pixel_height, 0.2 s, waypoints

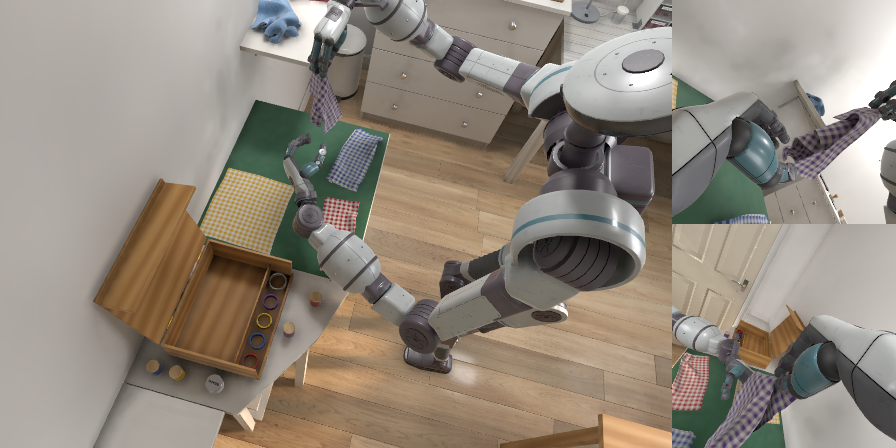R 42 909 994, -17 94 -30, -48 -34 -81, 0, tips 20 48 154, 30 64 155, 6 62 155. L 31 1130 909, 50 -13 86, 86 0 -51, 36, tips 21 -30 153, 30 -86 154, 6 -86 154. Base. Camera 1328, 8 87 49, 100 -9 0

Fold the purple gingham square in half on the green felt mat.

R322066425500500500500t502511497i500494498m500496498 L314139204505504498501t500500500i500499500m500499500 B500500500
